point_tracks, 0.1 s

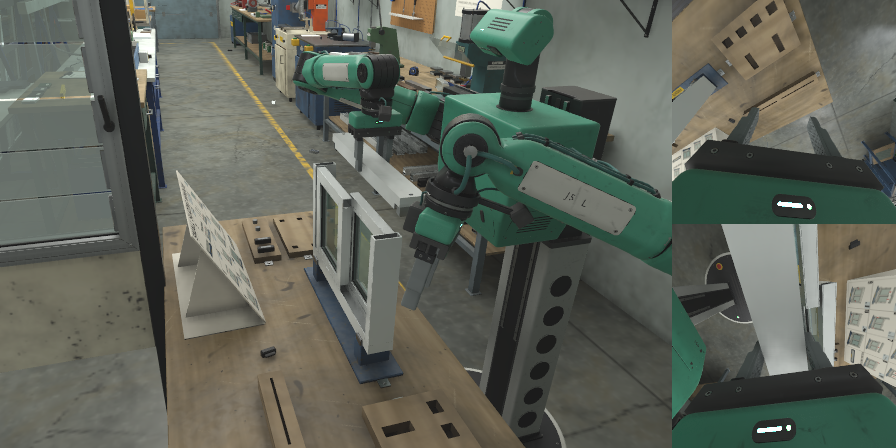R 84 -137 1193, -3 89 45, -95 11 -28, 56. L 114 89 716, -25 90 36, -37 25 -89, 72. Base. Camera 1577, 2 -90 -44
0: (374.8, 112.0, 1.139)
1: (386.5, 162.2, 1.203)
2: (355.9, 164.7, 1.182)
10: (445.5, 208.3, 0.673)
11: (409.0, 299.8, 0.675)
12: (424.5, 275.5, 0.757)
base: (0.000, 0.000, 0.000)

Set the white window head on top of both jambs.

0: (364.0, 113.1, 1.103)
1: (374.6, 165.0, 1.166)
2: (346.8, 167.2, 1.147)
10: (445.3, 208.5, 0.673)
11: (408.8, 299.9, 0.676)
12: (424.3, 275.6, 0.758)
